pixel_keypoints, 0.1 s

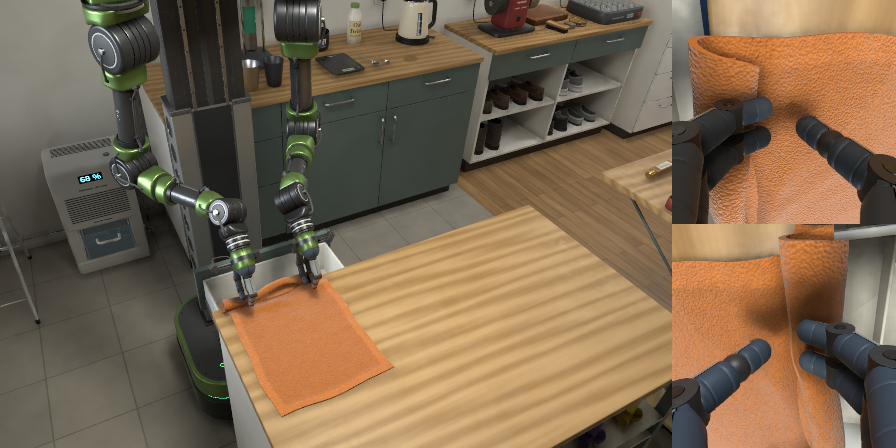R -230 194 1454, 6 88 47, -45 -40 80, 18, tips 0 -18 145, 12 17 146, -12 17 146. L -67 157 1516, 9 90 42, 44 34 -83, 16, tips 0 17 145, 12 -16 146, -12 -16 146. Base. Camera 1901, 2 -78 -62

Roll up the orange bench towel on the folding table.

R406551499414611503410602498t500502499i500498499m500498499 L471527497477586501473580496t500498500i500501500m500501500 B500500500
